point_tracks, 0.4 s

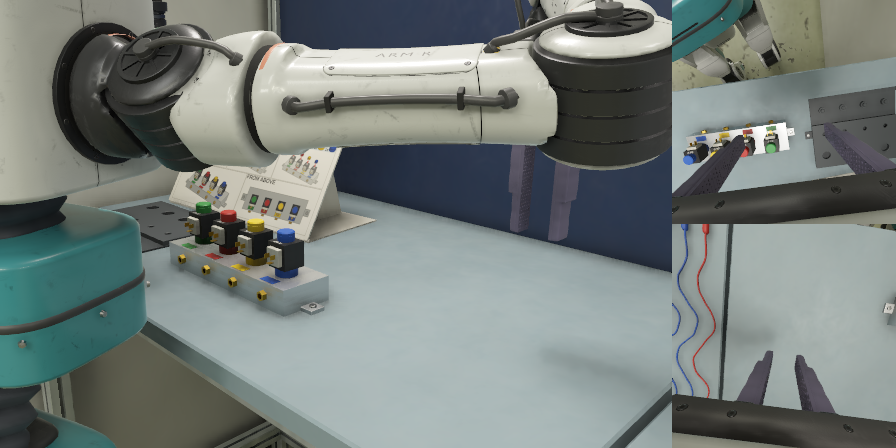R 227 0 726, 0 96 28, -70 -20 69, 36. L -273 -117 962, -1 96 28, -69 -21 69, 128. Base. Camera 339, 1 -96 -28
0: (548.2, 115.2, 0.692)
1: (561.2, 228.4, 0.707)
2: (515.6, 218.1, 0.745)
10: (144.6, 60.6, 0.928)
11: (126.9, 137.9, 1.013)
12: (176.9, 150.6, 0.911)
base: (0.000, 0.000, 0.000)

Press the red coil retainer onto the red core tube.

done
